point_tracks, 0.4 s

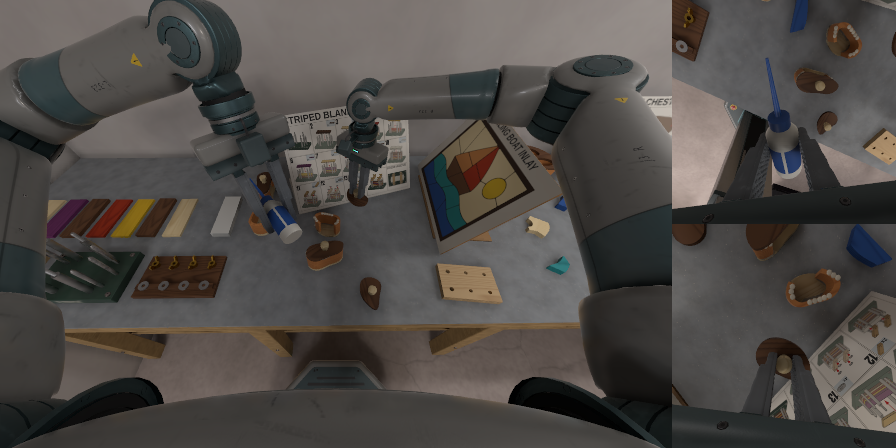R 63 -99 676, 0 62 78, -76 -51 40, 20. L -105 -9 414, 18 75 63, 78 -50 37, 37. Base. Head 0 52. Camera 579, 0 -62 -79
0: (359.5, 156.4, 0.582)
1: (361.4, 193.3, 0.668)
2: (350.8, 187.3, 0.684)
10: (250.8, 156.8, 0.338)
11: (291.3, 210.5, 0.424)
12: (264.3, 225.6, 0.403)
base: (0.000, 0.000, 0.000)
head: (-0.001, 0.902)

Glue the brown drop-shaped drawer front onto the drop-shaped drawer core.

0: (328.9, 155.1, 0.563)
1: (333.2, 190.4, 0.656)
2: (326.5, 189.9, 0.658)
10: (204.6, 157.3, 0.265)
11: (253.1, 215.7, 0.366)
12: (223.7, 226.3, 0.352)
